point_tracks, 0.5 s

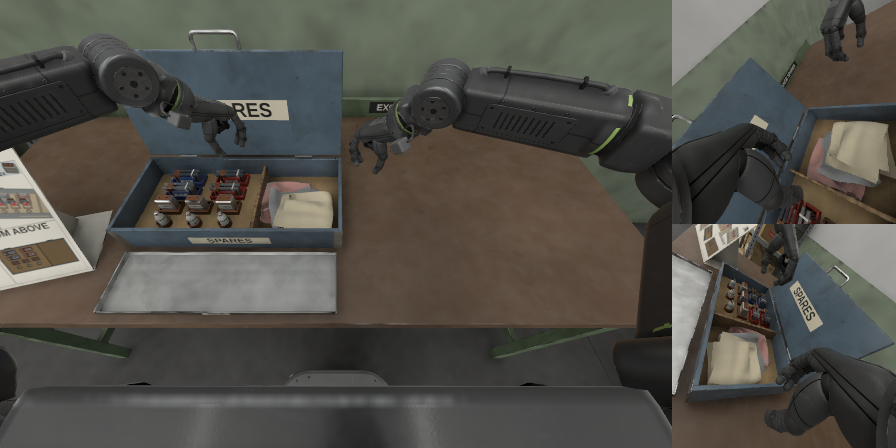R 65 -125 529, 0 57 82, -76 -53 37, 31, tips 13 17 104, 20 61 106, 5 61 105, -8 34 55, -18 33 50. L -215 -158 517, 0 57 82, -58 67 -46, 31, tips 13 -18 105, 20 -61 105, 5 -61 105, -8 -33 55, -18 -33 50. Base. Head 0 55. Camera 577, 0 -57 -82
0: (373.2, 109.5, 0.430)
1: (376.0, 168.9, 0.520)
2: (356.4, 158.0, 0.538)
3: (0.013, 0.017, 0.104)
4: (0.020, 0.061, 0.106)
5: (0.005, 0.061, 0.105)
6: (-0.008, 0.034, 0.055)
7: (-0.018, 0.033, 0.050)
10: (204.7, 85.9, 0.418)
11: (219.8, 152.2, 0.505)
12: (238.9, 139.0, 0.529)
13: (0.013, -0.018, 0.105)
14: (0.020, -0.061, 0.105)
15: (0.005, -0.061, 0.105)
16: (-0.008, -0.033, 0.055)
17: (-0.018, -0.033, 0.050)
base: (0.000, 0.000, 0.000)
head: (0.001, 0.961)

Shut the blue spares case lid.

0: (378.3, 70.6, 0.380)
1: (380.5, 143.8, 0.469)
2: (358.7, 132.8, 0.488)
5: (0.006, 0.061, 0.105)
7: (-0.017, 0.033, 0.049)
10: (187.0, 42.5, 0.368)
11: (207.1, 124.5, 0.455)
12: (228.9, 111.3, 0.478)
13: (0.012, -0.018, 0.105)
15: (0.005, -0.062, 0.105)
